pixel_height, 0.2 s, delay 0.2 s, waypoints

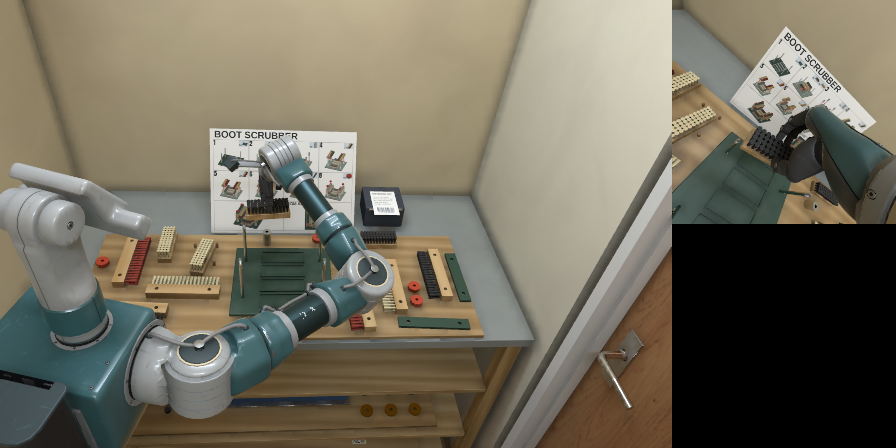R -115 772 995, -1 100 -1, -20 1 98, 27, tips 15 25 124, 24 67 126, 6 67 125, -10 43 56, -22 42 51. Base. Camera 996, 5 64 77, 100 -7 0

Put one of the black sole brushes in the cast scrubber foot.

R283229124501516500485t502525492i498486496m500488495r501499500l500500500
